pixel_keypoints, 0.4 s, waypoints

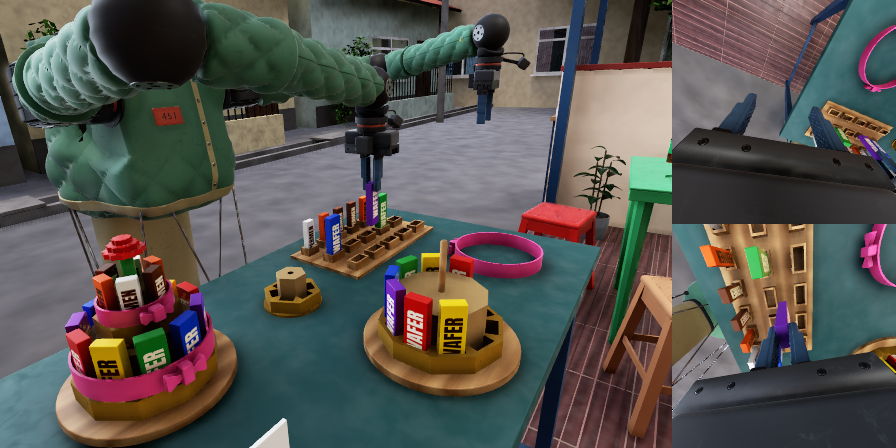R 81 -88 929, 4 94 34, 85 15 -51, 15. L 398 -287 1108, 4 94 34, -48 32 -82, 74. Base. Camera 391, -4 -94 -34

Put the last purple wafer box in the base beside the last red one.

R573343316564439319580440329 L650269500 B500500500
